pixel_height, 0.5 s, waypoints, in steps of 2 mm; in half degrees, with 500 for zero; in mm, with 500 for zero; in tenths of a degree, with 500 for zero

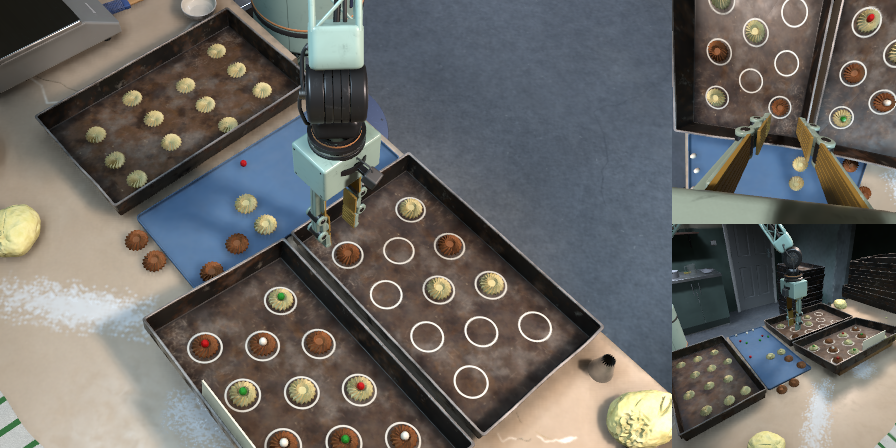R 12 1137 734, 1 100 -1, -76 0 -66, 53. Base. Camera 2111, 1 84 54, 100 -1 0

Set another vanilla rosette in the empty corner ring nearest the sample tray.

R269203481501500501500 B500500500
